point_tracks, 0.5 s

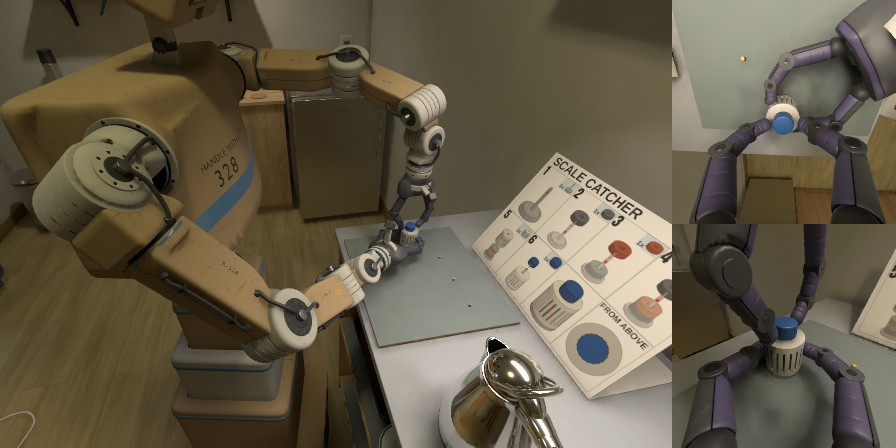R 189 32 935, 59 -30 75, 80 36 -48, 37, tips 0 -27 145, 0 27 146. L 192 -1 916, 0 80 59, -96 17 -23, 30, tips 0 24 145, 0 -23 146. Base. Camera 623, 0 -80 -60
0: (384.9, 251.7, 0.845)
1: (397.4, 231.1, 0.949)
2: (416.9, 239.2, 0.921)
3: (0.000, -0.027, 0.145)
4: (0.000, 0.027, 0.146)
10: (415.7, 182.1, 0.844)
11: (400.5, 224.5, 0.910)
12: (418.3, 221.1, 0.922)
13: (0.000, 0.024, 0.145)
14: (0.000, -0.023, 0.146)
base: (0.000, 0.000, 0.000)

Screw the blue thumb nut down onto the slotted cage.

0: (384.9, 251.7, 0.845)
1: (399.8, 232.1, 0.945)
2: (414.3, 238.1, 0.925)
3: (0.000, -0.011, 0.140)
4: (0.000, 0.003, 0.138)
10: (415.7, 182.2, 0.844)
11: (402.8, 224.0, 0.912)
12: (416.1, 221.6, 0.920)
13: (0.000, 0.015, 0.145)
14: (0.000, -0.014, 0.145)
